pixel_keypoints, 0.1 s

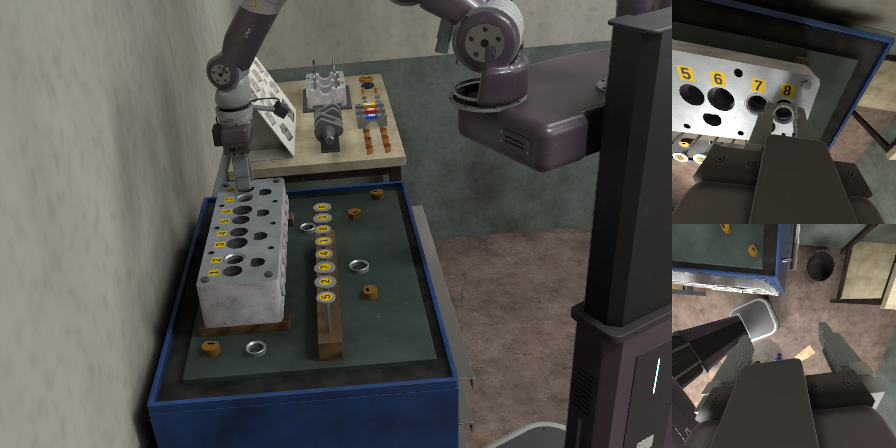R 251 -368 1564, -17 90 41, -30 -44 85, 94. L -181 -89 1434, 7 87 49, -3 -49 87, 31. Base. Camera 736, -8 -87 -48

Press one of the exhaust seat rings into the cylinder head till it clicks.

R628160500 L400346500409425497407438503
